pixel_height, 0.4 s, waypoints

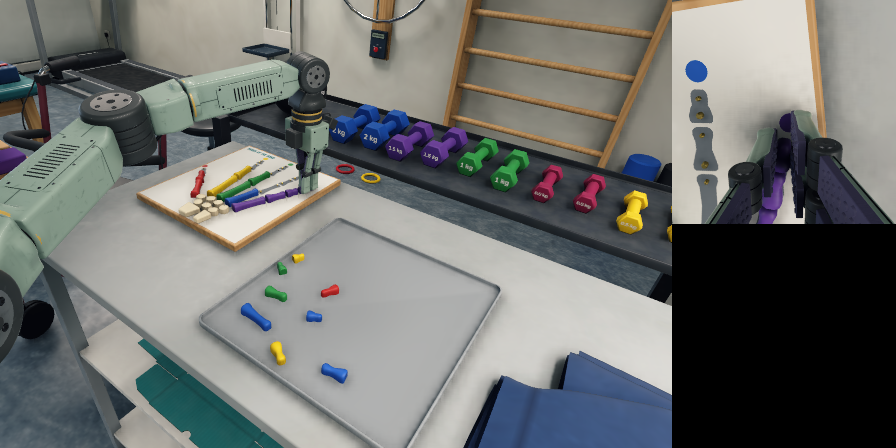R -45 472 873, 0 100 0, 72 0 -69, 9. Base. Camera 511, 3 55 83, 100 -5 0

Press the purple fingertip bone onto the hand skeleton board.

R305182040500500500515 B500500500
